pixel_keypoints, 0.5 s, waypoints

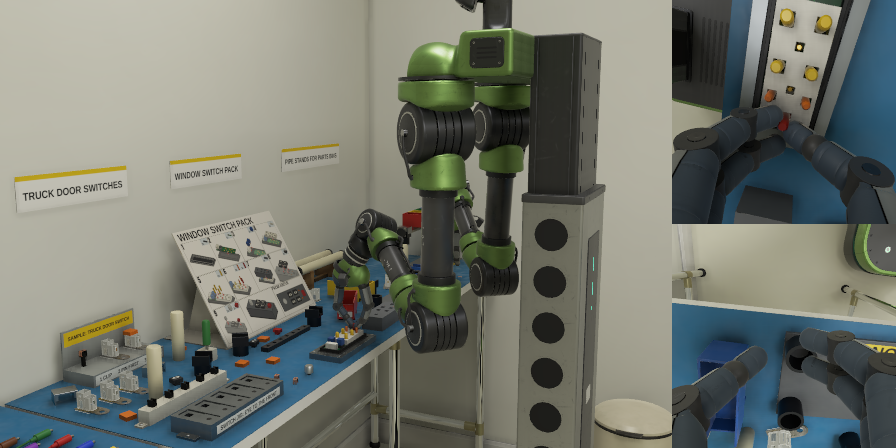R 354 104 2202, 1 99 15, -28 15 -95, 24, tips 0 -21 146, 12 20 147, -12 20 147. L 44 233 1757, 7 99 7, -93 4 37, 0, tips 0 8 146, 12 -10 147, -12 -5 146. Base. Camera 545, -1 -99 -16

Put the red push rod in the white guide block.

R617491500617548502616552498t500500500i500500500m500500500 L514570500512644501522644499t500505500i500496499m500495500 B500500500
